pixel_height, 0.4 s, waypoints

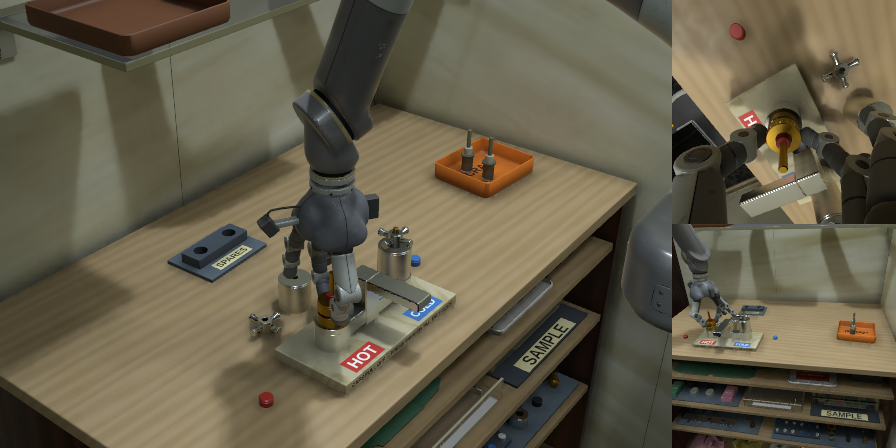R -3 762 1095, -1 100 0, -34 0 94, 36, tips 0 -31 175, 30 95 176, 0 28 178, -30 105 172. Camera 860, 0 51 86, 100 0 0

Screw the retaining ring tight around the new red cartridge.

R332296098500487500507t500496500i500501499m500504500r500499500
